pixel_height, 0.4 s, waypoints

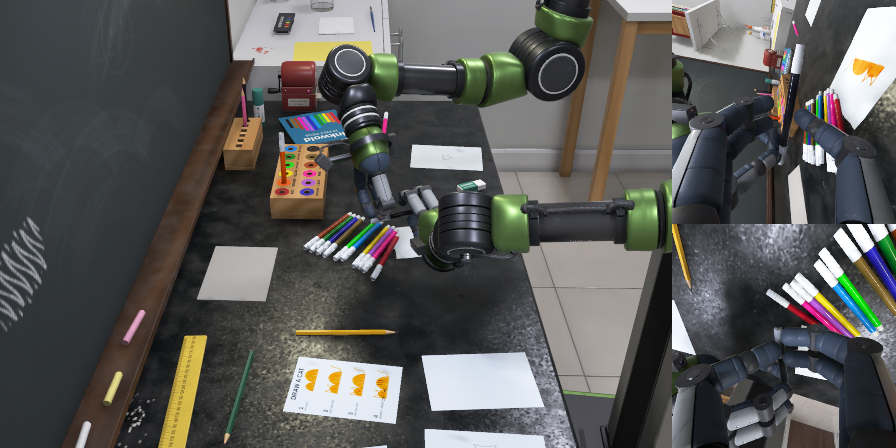R 61 641 1022, 16 97 -17, -27 21 94, 0, tips 0 -11 128, 12 6 131, -12 6 130. L 113 630 1027, -26 15 95, 15 98 -11, 20, tips 0 19 146, 12 -18 146, -12 -17 147. Base. Camera 734, -1 54 84, 100 2 0

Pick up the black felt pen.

R379218092500500500501t500501499i500499500m500499499 L411210103500500500490t500495500i500504500m500505500 B500500500
